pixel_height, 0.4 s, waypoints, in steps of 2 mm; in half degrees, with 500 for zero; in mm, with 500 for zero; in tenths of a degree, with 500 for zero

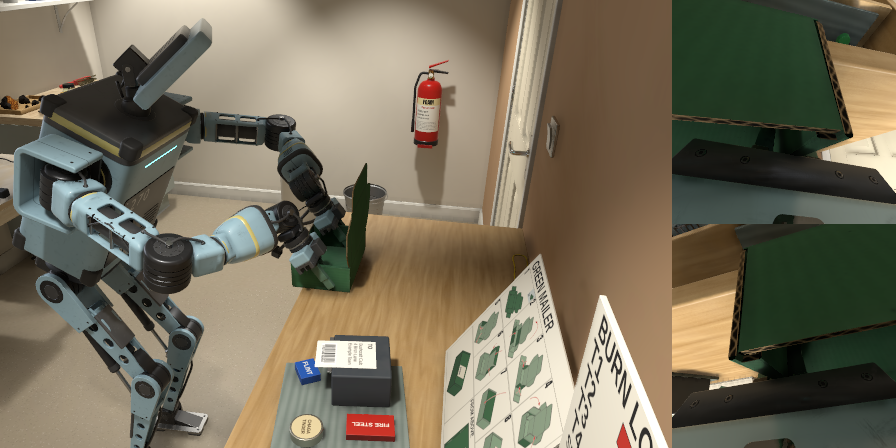R -14 739 1142, 58 81 -12, 21 0 98, 9. L 38 741 1364, 58 81 -5, 22 -11 97, 20. Base. Camera 1605, 0 45 89, 100 0 0

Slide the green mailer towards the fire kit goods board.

R316264457500500504525 L348239434486500500480 B500500500
